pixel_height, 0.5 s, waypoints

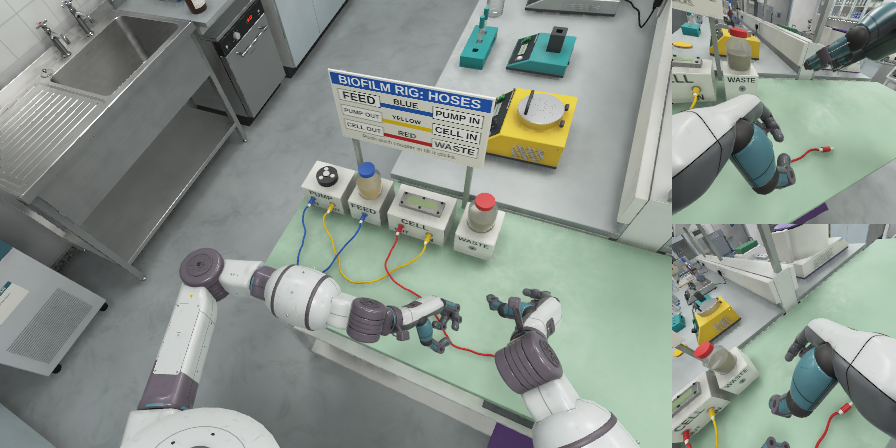R 236 943 356, -31 68 66, 95 24 20, 45, tips 21 13 152, 21 103 153, 9 54 92. L 104 1067 307, 55 73 -41, -57 -3 -82, 12, tips 24 -35 133, 26 -81 135, 9 -54 93. Base. Camera 1153, -15 83 53, 98 18 0

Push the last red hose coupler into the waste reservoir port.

R559322245506482492501t500499500m500500500 L489355039504517501501t500500500i500500500m500500500 B500500500
